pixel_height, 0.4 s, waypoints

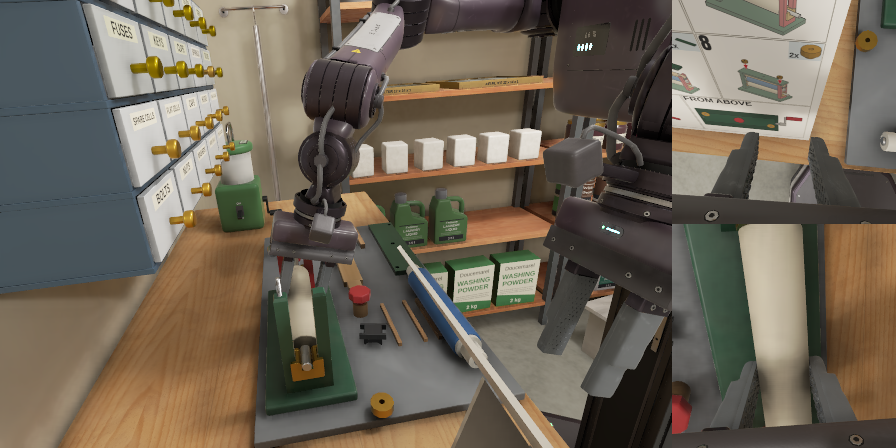R -71 298 455, -27 96 -4, -95 -28 -15, 38. L 180 226 237, -32 94 -12, -16 7 98, 39. Base. Camera 371, -2 38 93, 100 7 0

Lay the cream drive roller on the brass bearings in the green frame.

R300298071500500500515 L575357145 B500500500
